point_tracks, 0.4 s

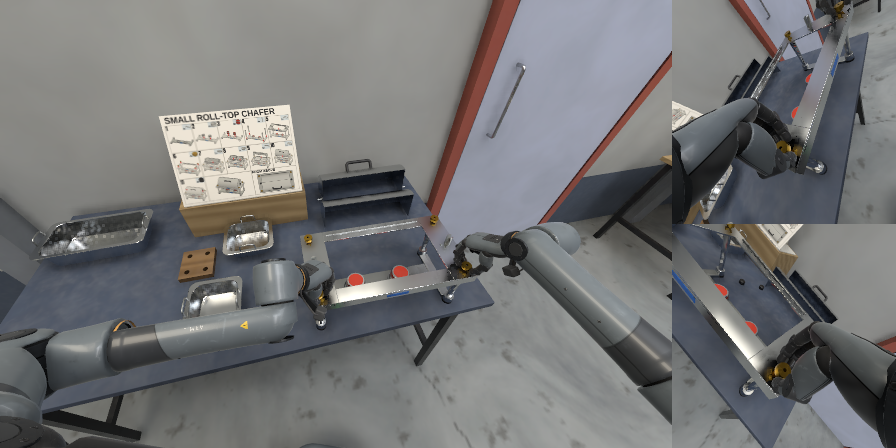R 357 114 716, 1 70 71, -51 -61 61, 22, tips 17 28 122, 25 67 124, 6 67 124, -13 41 59. L -39 175 653, 0 70 71, -50 62 -61, 19, tips 18 -30 122, 25 -63 123, 6 -68 124, -13 -40 59. Base. Camera 779, 0 -70 -71
0: (484.0, 235.1, 0.631)
1: (473.1, 270.4, 0.703)
2: (460.5, 259.5, 0.729)
3: (0.017, 0.028, 0.122)
4: (0.025, 0.067, 0.124)
5: (0.006, 0.067, 0.124)
6: (-0.013, 0.041, 0.059)
10: (317.0, 265.4, 0.568)
11: (315.0, 300.1, 0.641)
12: (323.4, 287.8, 0.665)
13: (0.018, -0.030, 0.122)
14: (0.025, -0.063, 0.123)
15: (0.006, -0.068, 0.124)
16: (-0.013, -0.040, 0.059)
base: (0.000, 0.000, 0.000)

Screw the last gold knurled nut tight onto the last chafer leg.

0: (485.3, 235.1, 0.630)
1: (471.3, 266.3, 0.712)
2: (462.5, 262.8, 0.720)
3: (0.019, 0.050, 0.116)
4: (0.024, 0.056, 0.122)
5: (0.006, 0.056, 0.120)
6: (-0.013, 0.040, 0.062)
10: (318.5, 265.1, 0.568)
11: (320.0, 297.1, 0.647)
12: (320.3, 289.8, 0.661)
13: (0.019, -0.052, 0.115)
14: (0.024, -0.055, 0.120)
15: (0.006, -0.056, 0.120)
16: (-0.013, -0.040, 0.063)
